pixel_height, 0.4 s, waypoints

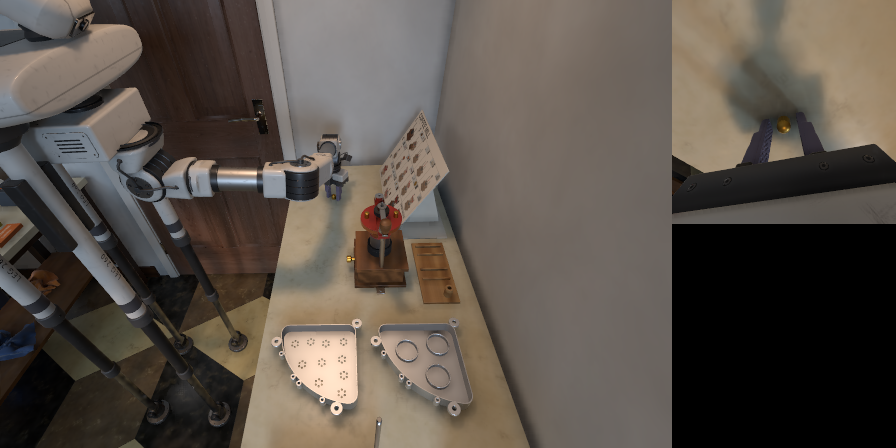R -48 772 1022, -1 100 0, 86 0 -52, 34. Base. Camera 786, -3 67 74, 100 5 0

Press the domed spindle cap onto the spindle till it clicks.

R333195014500500500466 B500500500
